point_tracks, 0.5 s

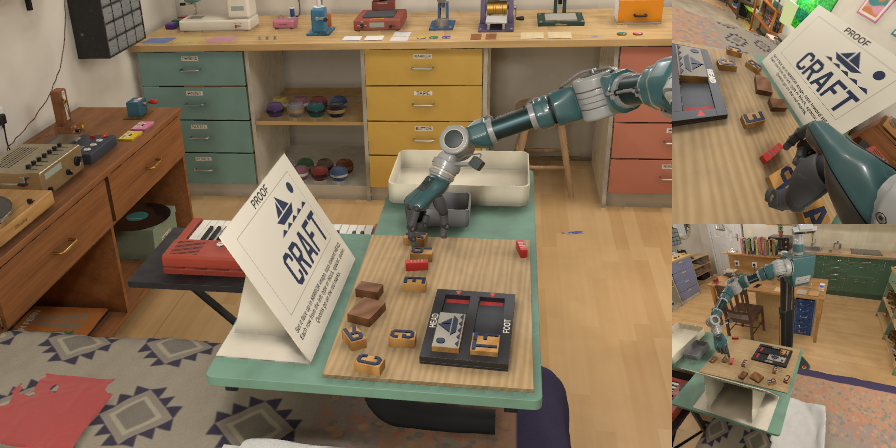R 208 30 1836, 11 95 30, -90 23 -38, 42, tips 15 8 124, 15 85 125, 6 44 74, -10 41 66, -21 40 59. Base. Camera 1762, -6 -90 -43
0: (422.9, 185.2, 1.800)
1: (438.8, 233.1, 1.847)
2: (415.5, 239.5, 1.824)
3: (0.015, 0.008, 0.124)
4: (0.015, 0.085, 0.125)
5: (0.006, 0.044, 0.074)
6: (-0.010, 0.041, 0.066)
7: (-0.021, 0.040, 0.059)
base: (0.000, 0.000, 0.000)

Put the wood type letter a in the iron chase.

0: (416.0, 169.0, 1.915)
1: (427.4, 220.4, 1.921)
2: (401.4, 219.1, 1.936)
3: (0.015, 0.007, 0.124)
6: (-0.010, 0.041, 0.065)
7: (-0.022, 0.040, 0.059)
